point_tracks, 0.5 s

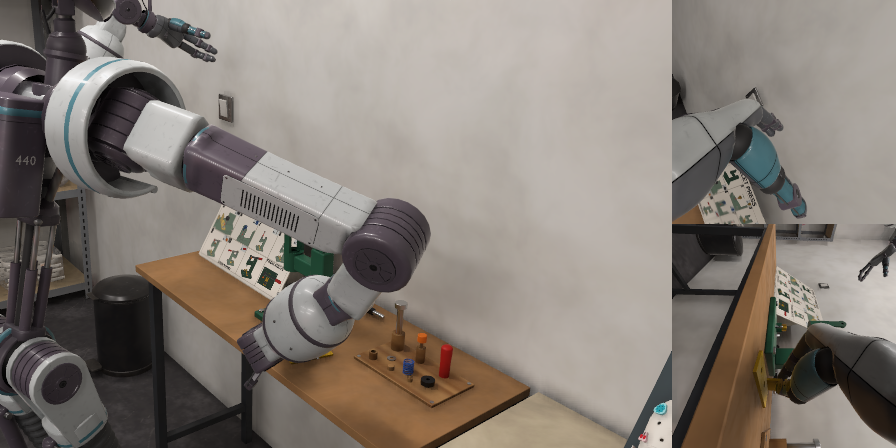R -52 267 1633, 70 31 64, -41 -57 72, 0, tips 22 47 153, 25 66 155, 9 54 82. L -373 -524 2021, 94 33 2, 6 -12 -99, 119, tips 21 14 152, 30 -130 154, 6 -130 154. Base. Camera 837, 5 -94 -33
0: (274.4, 325.7, 1.555)
1: (314.6, 339.3, 1.626)
2: (311.3, 333.5, 1.640)
3: (0.022, 0.047, 0.153)
4: (0.025, 0.066, 0.155)
5: (0.009, 0.054, 0.082)
10: (168.1, 29.6, 2.019)
11: (204.0, 34.2, 1.952)
12: (209.9, 52.0, 2.090)
13: (0.021, 0.014, 0.152)
14: (0.030, -0.130, 0.154)
15: (0.006, -0.130, 0.154)
base: (0.000, 0.000, 0.000)

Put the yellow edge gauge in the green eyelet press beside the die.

0: (257.5, 300.6, 1.570)
1: (294.9, 312.5, 1.652)
2: (290.8, 307.2, 1.665)
3: (0.023, 0.061, 0.148)
4: (0.027, 0.051, 0.150)
5: (0.009, 0.056, 0.078)
10: (168.0, 29.4, 2.018)
11: (203.9, 34.0, 1.952)
12: (209.8, 51.8, 2.089)
13: (0.021, 0.013, 0.152)
